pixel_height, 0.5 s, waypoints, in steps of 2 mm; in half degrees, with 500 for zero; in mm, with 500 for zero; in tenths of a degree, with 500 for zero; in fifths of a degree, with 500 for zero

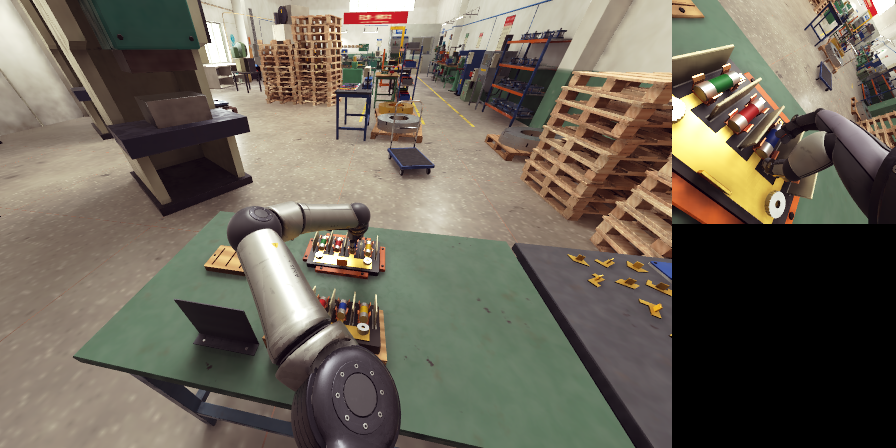R 60 540 574, -2 100 -9, 18 9 98, 32, tips 13 17 104, 19 62 106, 6 62 105, -8 33 55. Base. Head -80 38. Camera 1455, 0 62 79, 100 0 0

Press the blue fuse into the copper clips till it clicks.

R352249444501500500501t500500500i500500500m500500500r499500500 B500500500 E501500
